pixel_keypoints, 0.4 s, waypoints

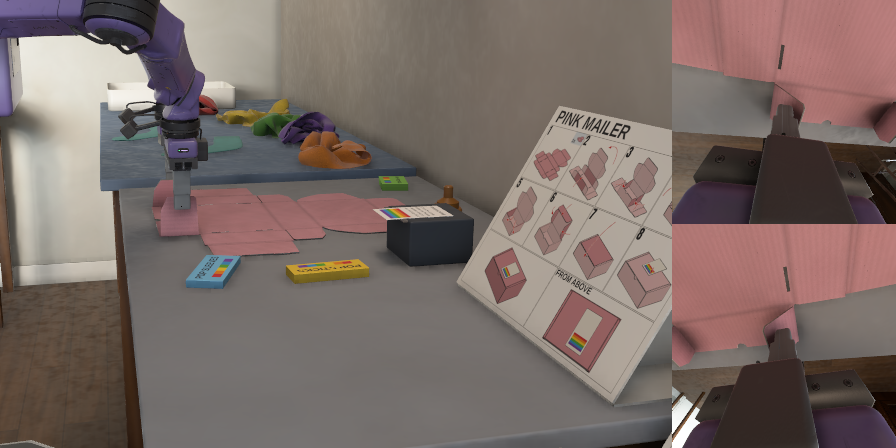R -276 -40 1553, -4 94 33, 25 32 -91, 0. L -328 -88 1747, 1 99 15, 26 14 -96, 0. Base. Camera 401, 1 -97 -24

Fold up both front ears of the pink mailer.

R345397515346485522347492523 L336374497340463489339463490 B500500501
